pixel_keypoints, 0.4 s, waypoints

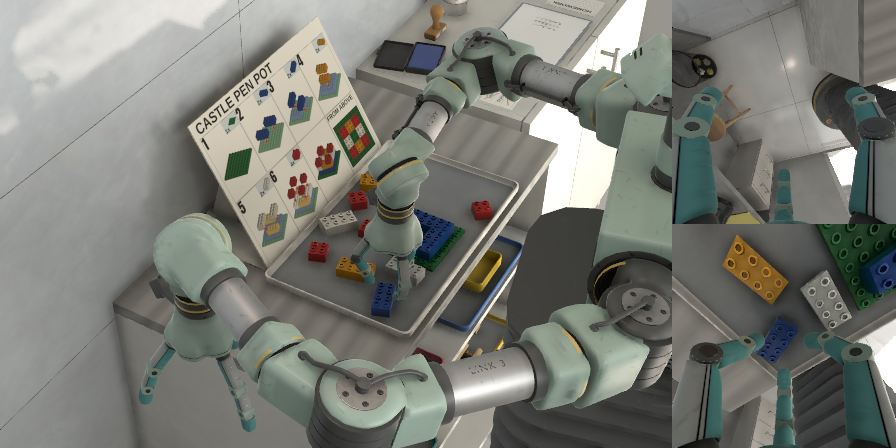R 92 95 1901, -2 75 66, 98 13 -12, 51, tips 0 -34 146, 29 17 147, -29 17 147. L -165 210 1462, 1 76 65, 31 -62 72, 142, tips 0 82 147, 71 -41 147, -71 -41 147. Base. Camera 2171, 0 -76 -65

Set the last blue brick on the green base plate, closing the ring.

R556522510533595510570603509t500502500i498499500m502499500 L366642500 B500500500
